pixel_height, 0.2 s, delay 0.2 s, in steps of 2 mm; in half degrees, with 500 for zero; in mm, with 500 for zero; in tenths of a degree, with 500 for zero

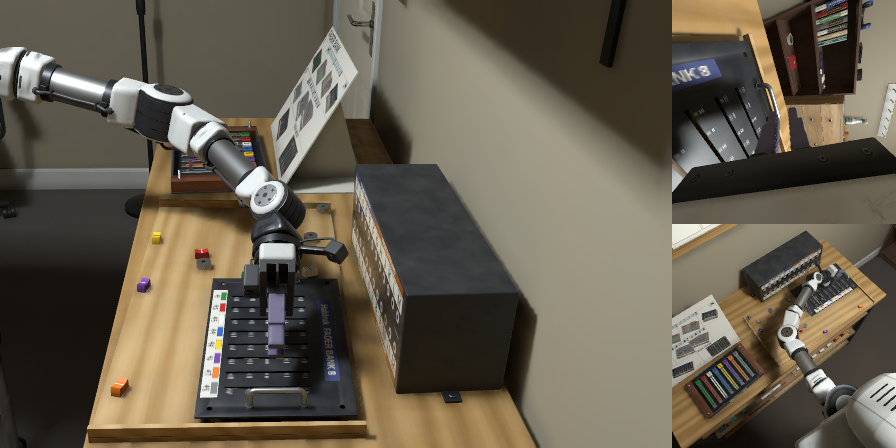R -50 571 797, 6 43 -90, 3 -90 -43, 14. Base. Camera 1462, 2 45 89, 100 -5 0

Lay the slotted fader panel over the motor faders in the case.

R276352438500499499500
